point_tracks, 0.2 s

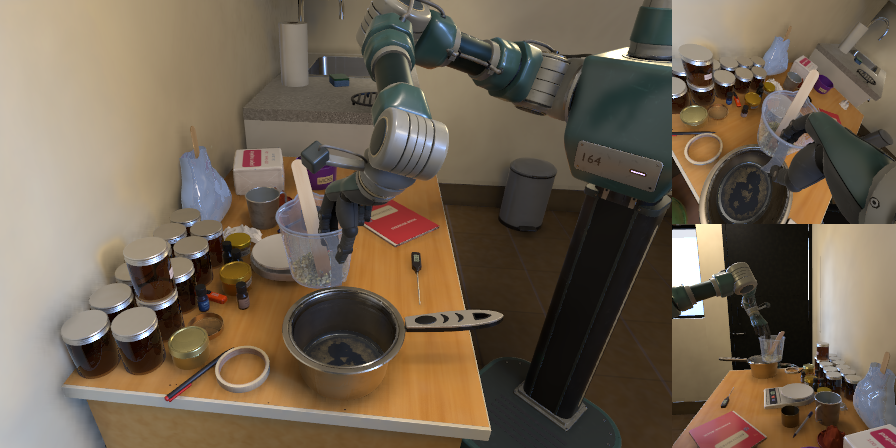R 0 33 662, -17 88 45, -33 -48 82, 33, tips 15 23 124, 23 70 125, 7 72 125, -10 42 56, -22 42 51. Camera 584, 1 -86 -51
0: (349.2, 170.5, 0.608)
1: (340.8, 254.3, 0.640)
2: (329.1, 236.0, 0.683)
3: (0.015, 0.023, 0.124)
4: (0.023, 0.070, 0.125)
5: (0.007, 0.072, 0.125)
6: (-0.010, 0.042, 0.056)
7: (-0.022, 0.042, 0.051)

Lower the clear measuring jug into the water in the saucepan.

0: (369.5, 185.9, 0.566)
1: (358.3, 272.1, 0.603)
2: (347.3, 257.2, 0.634)
3: (0.017, 0.045, 0.118)
4: (0.022, 0.059, 0.123)
5: (0.006, 0.060, 0.121)
6: (-0.011, 0.042, 0.056)
7: (-0.021, 0.041, 0.051)
